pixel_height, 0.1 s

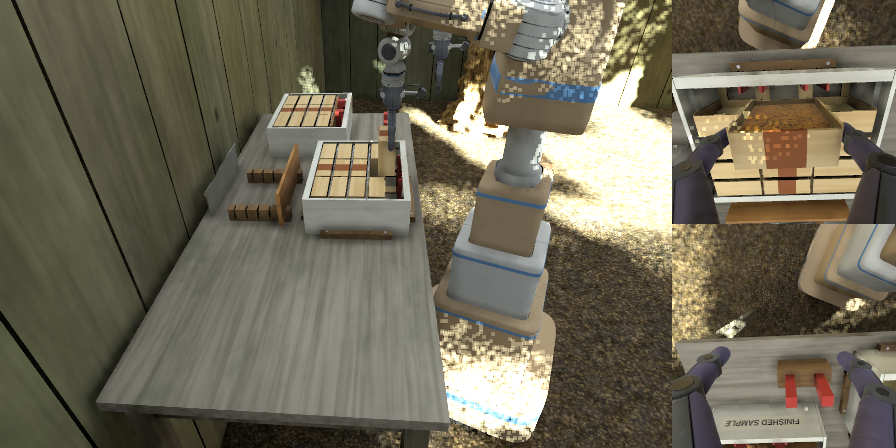R 335 492 1506, 0 100 0, -17 0 -99, 111, tips 0 -64 147, 0 63 147. L 133 515 1133, -1 100 0, -8 0 -100, 102, tips 0 61 146, 0 -58 147. Base. Camera 728, -2 58 81, 100 4 0

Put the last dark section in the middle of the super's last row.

R437082236500500500499t500500500i500500500 L389144186500500500485t500484501i500524500 B500500500
